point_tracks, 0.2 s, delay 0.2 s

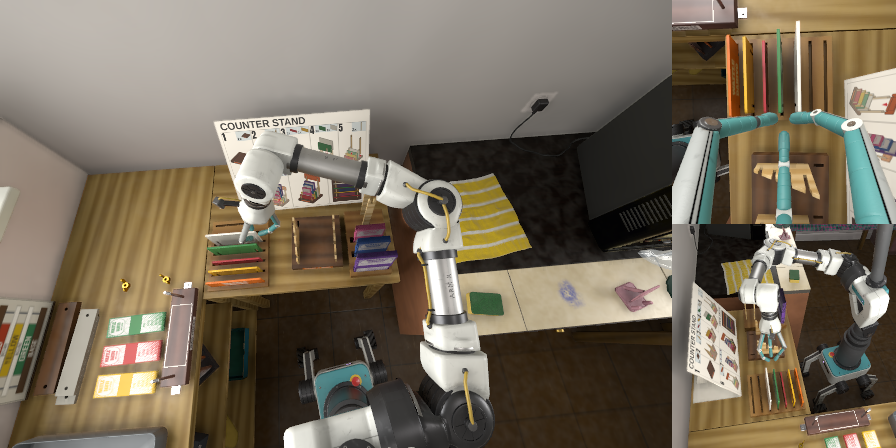R -235 26 775, -30 40 87, 42 -76 50, 18, tips 0 -16 199, 13 7 199, -14 8 199. Camera 891, 0 -37 -93
0: (255.1, 213.8, 0.671)
1: (249.7, 237.1, 0.765)
2: (257.3, 226.7, 0.784)
3: (0.000, -0.016, 0.199)
4: (0.013, 0.007, 0.199)
5: (-0.014, 0.008, 0.199)

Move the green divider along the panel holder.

0: (246.6, 227.3, 0.667)
1: (240.5, 244.1, 0.766)
2: (244.3, 231.5, 0.780)
